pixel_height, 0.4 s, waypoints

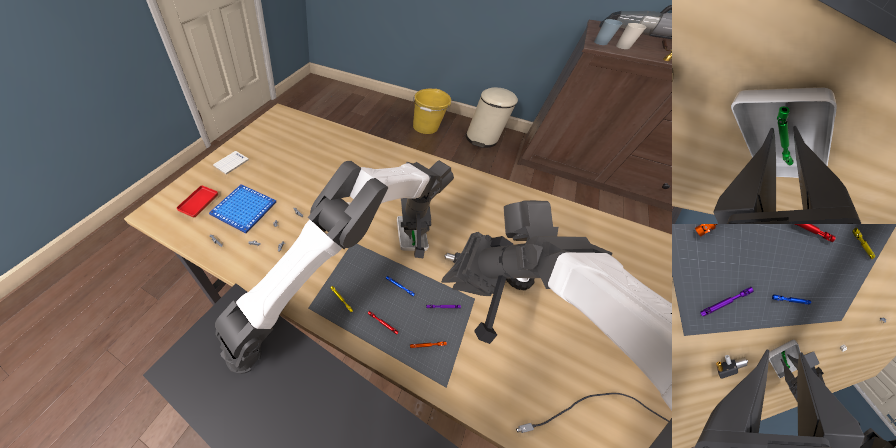R 244 581 310, -29 84 46, -83 -46 31, 28. L 229 719 538, 13 95 30, -99 12 4, 18. Camera 741, 0 78 63, 100 0 0

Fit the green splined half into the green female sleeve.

R450282159500500500500 L410222091501500500500
